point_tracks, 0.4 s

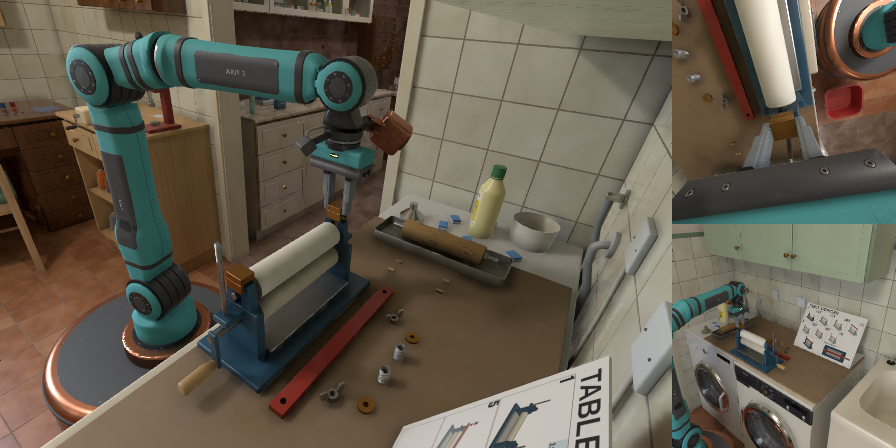R 4 -38 692, -7 87 49, -81 -33 47, 32. Base. Camera 510, 7 -87 -49
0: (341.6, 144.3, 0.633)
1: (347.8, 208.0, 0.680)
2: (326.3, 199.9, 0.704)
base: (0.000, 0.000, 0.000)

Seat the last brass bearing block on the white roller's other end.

0: (341.3, 148.4, 0.636)
1: (340.7, 208.9, 0.690)
2: (332.5, 205.8, 0.700)
